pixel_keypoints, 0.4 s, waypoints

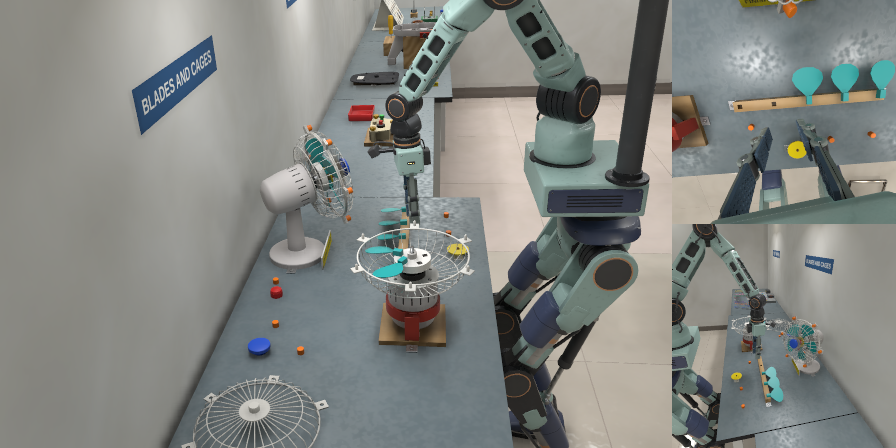R 191 -28 1619, 12 88 45, -4 -45 89, 45. Base. Camera 863, -6 -89 -46

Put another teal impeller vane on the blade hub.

R561434552564505552565488549
